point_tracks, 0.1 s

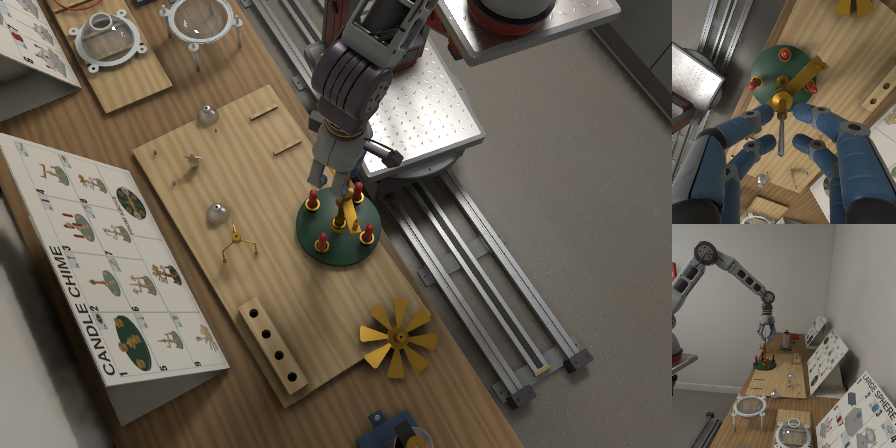R 3 -78 1053, -7 40 92, -46 80 -38, 18, tips 18 -17 146, 18 17 147, -18 17 146, -18 -17 146. Base. Camera 1143, 7 -39 -92
0: (342.6, 133.9, 0.943)
1: (342.2, 164.0, 1.061)
2: (331.0, 183.0, 1.046)
3: (0.018, -0.017, 0.146)
4: (0.018, 0.017, 0.147)
5: (-0.018, 0.017, 0.146)
6: (-0.018, -0.017, 0.146)
base: (0.000, 0.000, 0.000)

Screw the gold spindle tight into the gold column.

0: (341.5, 138.2, 0.941)
1: (335.3, 166.9, 1.058)
2: (335.3, 188.6, 1.043)
5: (-0.018, 0.016, 0.147)
6: (-0.018, -0.016, 0.147)
